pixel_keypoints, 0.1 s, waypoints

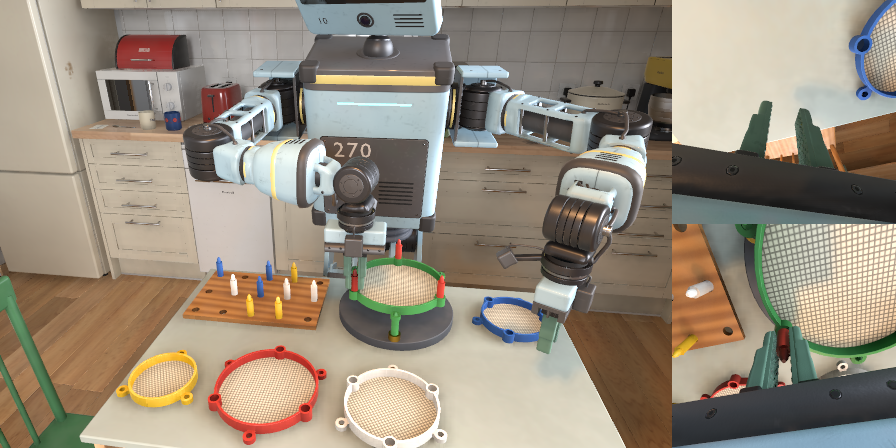R 37 112 872, 0 91 41, 99 5 -12, 13. L 345 187 728, 1 91 42, 62 -33 71, 26. Base. Camera 673, 0 -91 -41

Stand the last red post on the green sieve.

R519500500505582501530585498 L723574500 B500500500
